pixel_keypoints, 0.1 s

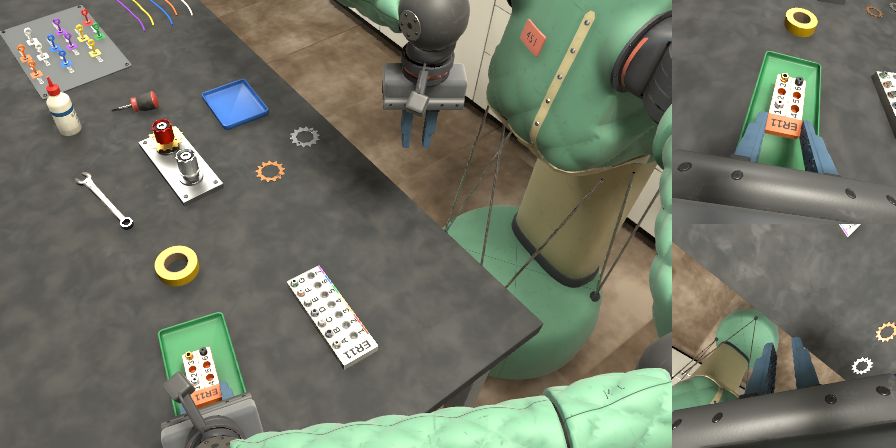R 121 -130 919, 0 63 77, -100 -1 0, 20. L -173 232 815, -27 -14 95, 94 -27 23, 39. Camera 1672, 0 -63 -78

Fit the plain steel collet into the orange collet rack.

R588273500 L378820501378753495363760506
